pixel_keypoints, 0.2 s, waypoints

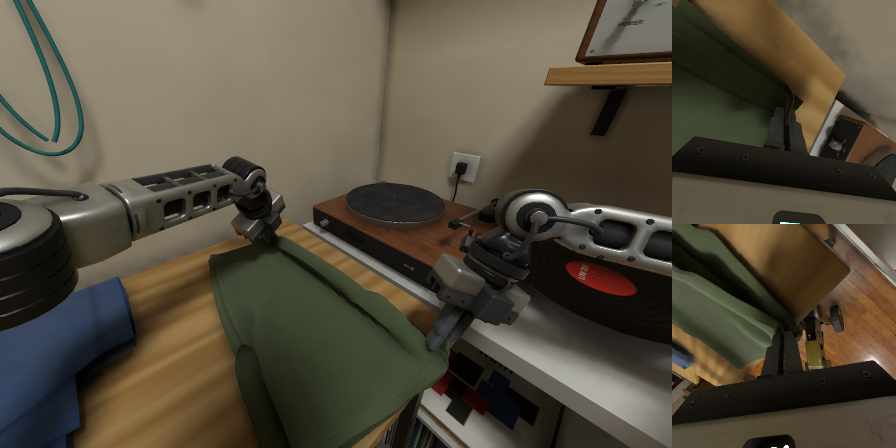R 148 170 363, -39 87 30, 92 36 16, 4. L -162 31 615, 0 53 85, 51 -73 46, 4. Base. Head -14 29. Camera 1145, 0 -88 -48

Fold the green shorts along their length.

R649580524597675515608680515 L422479509438514510430528504 B500500500
